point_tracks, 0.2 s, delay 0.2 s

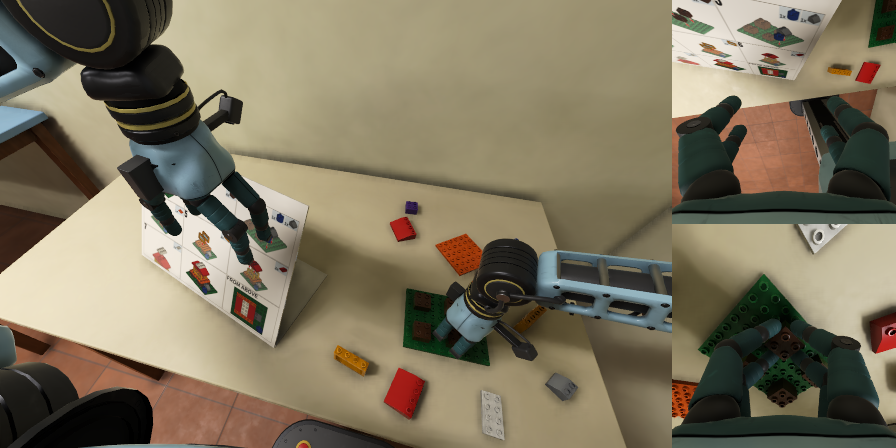R 232 216 525, 2 69 72, -82 43 -38, 8, tips 20 -10 130, 19 14 130, -19 15 131, -19 -14 130. L -143 6 331, 0 66 75, 92 30 -26, 89, tips 19 53 131, 19 -52 131, -19 -52 131, -19 52 131. Base. Head 14 49. Camera 563, 0 -66 -75
0: (478.8, 306.3, 0.438)
1: (461.1, 331.7, 0.530)
2: (451.5, 340.3, 0.519)
3: (0.020, -0.010, 0.130)
4: (0.019, 0.014, 0.130)
5: (-0.019, 0.015, 0.131)
6: (-0.019, -0.014, 0.130)
10: (171.3, 139.5, 0.240)
11: (254.2, 242.1, 0.316)
12: (181.5, 214.8, 0.345)
13: (0.019, 0.053, 0.131)
14: (0.019, -0.052, 0.131)
15: (-0.019, -0.052, 0.131)
16: (-0.019, 0.052, 0.131)
base: (0.000, 0.000, 0.000)
head: (0.243, 0.847)

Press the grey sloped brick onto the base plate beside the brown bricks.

0: (512.7, 300.2, 0.396)
1: (493.5, 322.1, 0.496)
2: (469.6, 344.7, 0.470)
3: (0.019, -0.032, 0.131)
4: (0.019, 0.031, 0.131)
5: (-0.019, 0.031, 0.131)
6: (-0.019, -0.031, 0.130)
10: (171.1, 139.6, 0.240)
11: (254.0, 242.2, 0.316)
12: (181.4, 214.8, 0.345)
13: (0.019, 0.052, 0.131)
14: (0.019, -0.053, 0.131)
15: (-0.019, -0.053, 0.131)
16: (-0.019, 0.053, 0.131)
